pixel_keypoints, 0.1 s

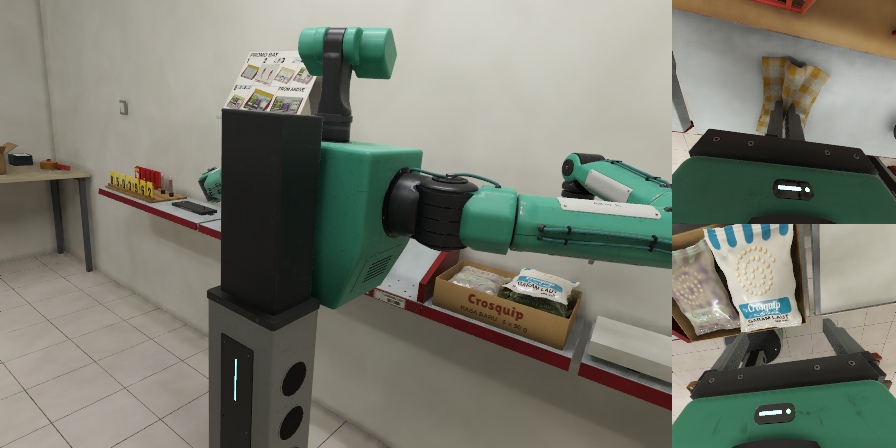R 566 70 1015, -7 96 27, 79 22 -57, 110. L -437 0 1779, -6 96 26, 80 21 -56, 5. Base. Camera 496, 8 -96 -26

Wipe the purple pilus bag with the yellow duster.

R736471501 L400447494400488496399488492 B500500500
